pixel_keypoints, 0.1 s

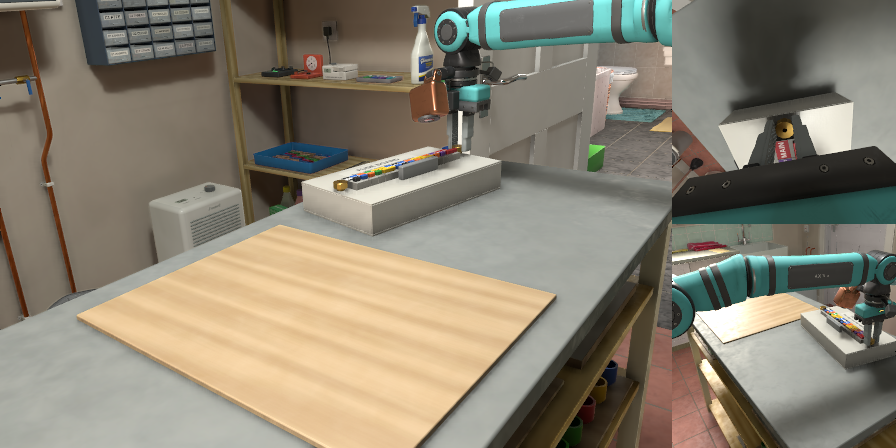R 254 -164 1239, 5 93 35, 67 23 -71, 23. Base. Camera 377, -6 -93 -35

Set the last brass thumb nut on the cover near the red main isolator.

R623292499619380494624383504 B500500500
